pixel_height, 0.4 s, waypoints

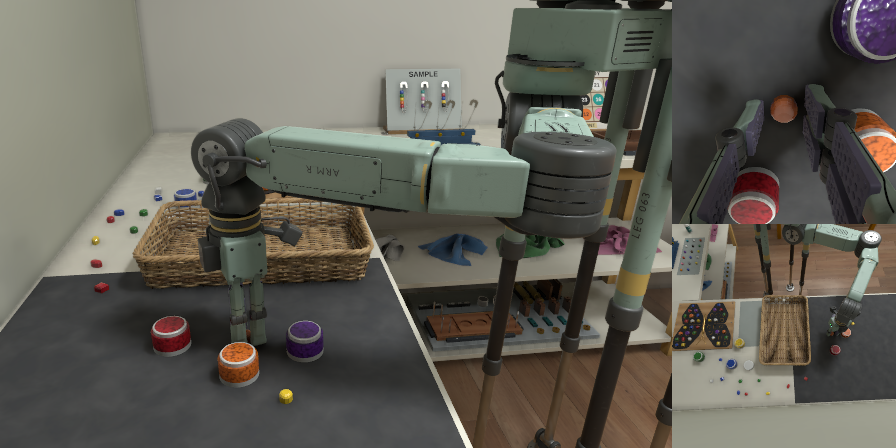R -125 413 596, 0 100 0, 42 0 -91, 33. Base. Camera 437, 0 40 92, 100 0 0

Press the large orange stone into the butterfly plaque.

R243325024500500500467
